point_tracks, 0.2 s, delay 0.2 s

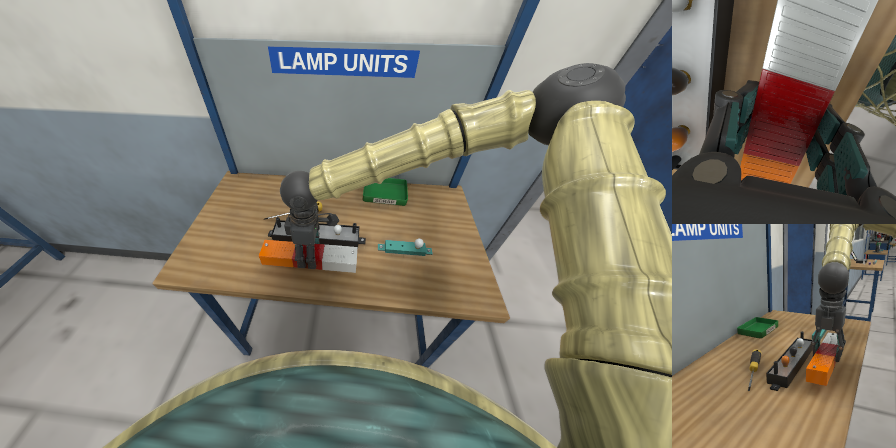R -78 84 723, 0 68 73, -10 73 -68, 58. Camera 655, 0 -68 -73
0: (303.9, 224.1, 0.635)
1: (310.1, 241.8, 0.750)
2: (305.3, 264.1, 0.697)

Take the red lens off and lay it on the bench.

0: (305.2, 232.6, 0.659)
1: (310.9, 248.9, 0.772)
2: (306.6, 269.8, 0.722)
